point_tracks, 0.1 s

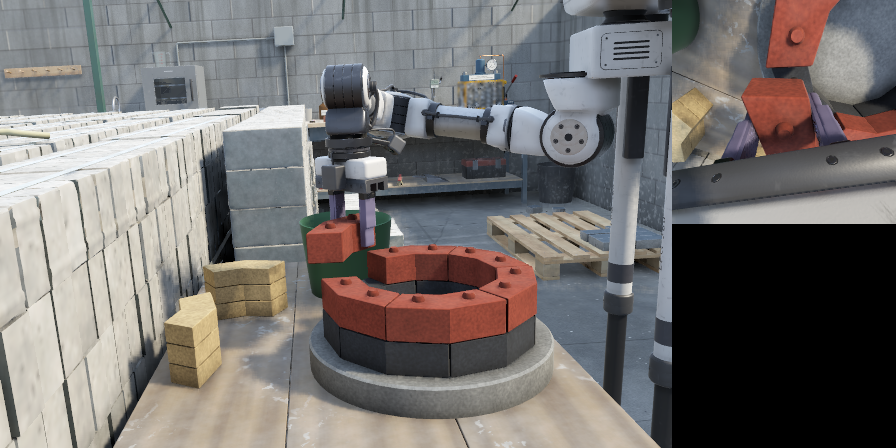R 27 18 950, 5 98 21, 68 12 -73, 50. Base. Camera 389, -5 -97 -22
0: (348.5, 156.8, 0.925)
1: (337.0, 231.4, 0.976)
2: (368.6, 237.5, 0.925)
base: (0.000, 0.000, 0.000)

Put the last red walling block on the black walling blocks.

0: (352.2, 156.6, 0.917)
1: (342.0, 232.8, 0.961)
2: (370.1, 237.1, 0.923)
